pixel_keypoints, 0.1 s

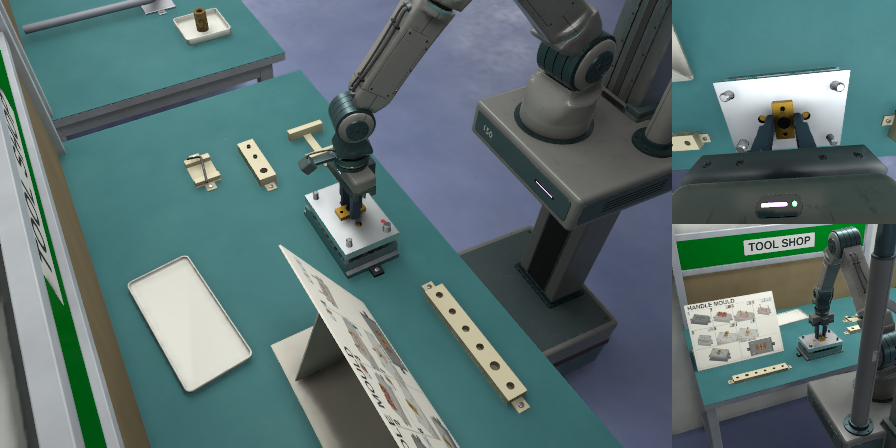R 29 -34 1175, 1 67 74, -46 -66 60, 27. Base. Camera 943, -1 -66 -75

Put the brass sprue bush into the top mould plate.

R514416512516486518511477504 B500500500
